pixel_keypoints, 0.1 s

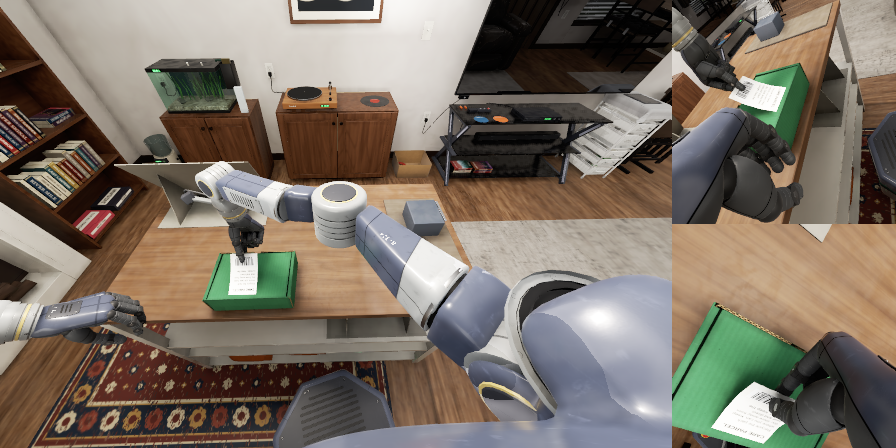R -263 94 641, -1 99 13, 13 -13 98, 0, tips 15 40 124, 17 50 125, 6 45 62, -10 43 56, -22 42 51. L -452 238 489, 21 69 70, -81 52 -27, 19, tips 15 -30 125, 21 -63 125, 4 -63 125, -12 -64 122, -28 -66 109. Base. Head -16 50. Camera 1497, 0 -66 -76

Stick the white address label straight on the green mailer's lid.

R407488521408550522411547521t504511496i502490496m500500500r500499500l501499500 L237627500286668502301654498i500500500m500500500r500500500l500500500 B500500500 E501500
